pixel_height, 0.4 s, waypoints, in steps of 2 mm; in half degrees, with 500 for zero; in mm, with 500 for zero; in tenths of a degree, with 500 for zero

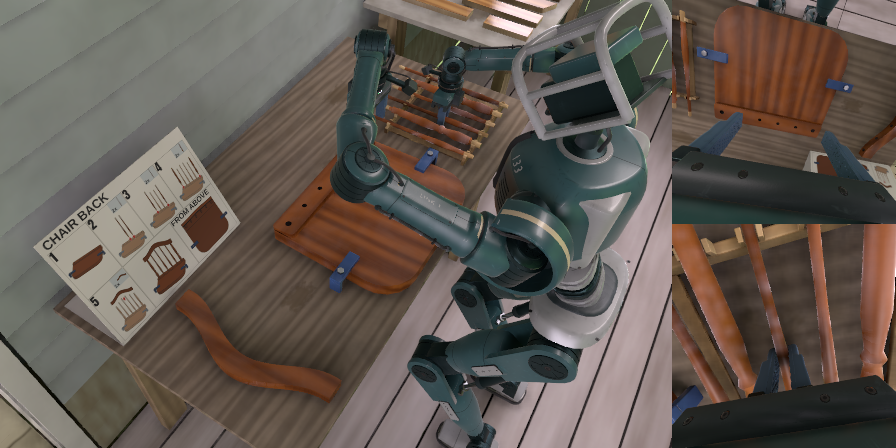R 334 1187 1372, 0 100 0, 54 0 84, 14. L 78 891 1000, 0 100 0, -54 0 -84, 110. Base. Camera 1951, 1 78 63, 100 -1 0

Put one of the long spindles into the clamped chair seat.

R443103412502499504486 L363134527500482484500 B500500500
